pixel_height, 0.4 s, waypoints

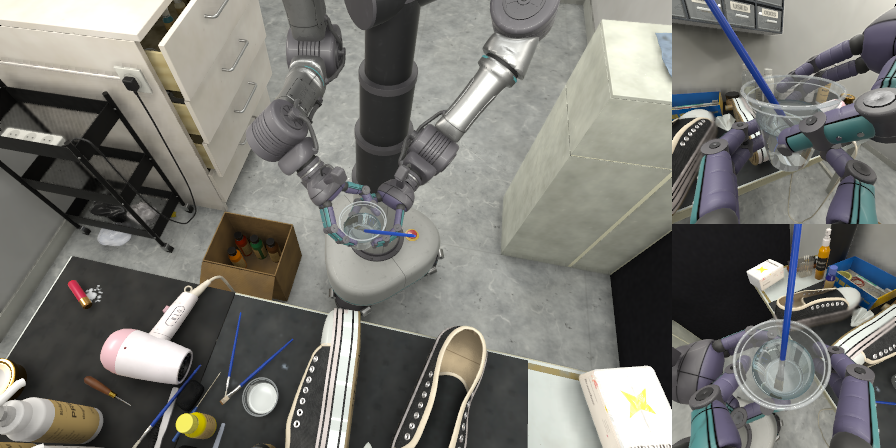R 10 479 278, 62 60 -50, -63 0 -78, 49, tips 0 -32 96, 8 28 97, -8 27 97. L 18 505 281, -63 15 -77, -77 0 63, 39, tips 0 31 96, 8 -22 97, -8 -18 97. Camera 689, -5 86 51, 100 5 0

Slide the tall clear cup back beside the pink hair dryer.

R360225210500500500484t500510500i500492500m500492500 L366232184500500500523t500507499i500483499m500480499
